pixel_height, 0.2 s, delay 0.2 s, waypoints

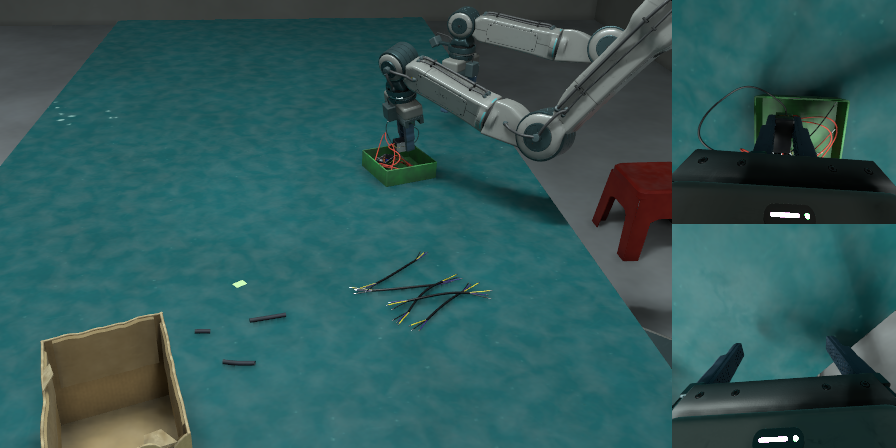R 327 707 1985, 0 100 0, 65 0 76, 110. L 173 712 1715, 15 98 16, 36 10 -93, 21. Camera 773, 0 48 88, 100 -1 0

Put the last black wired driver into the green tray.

R456101066500500500500 L397149055488589507479
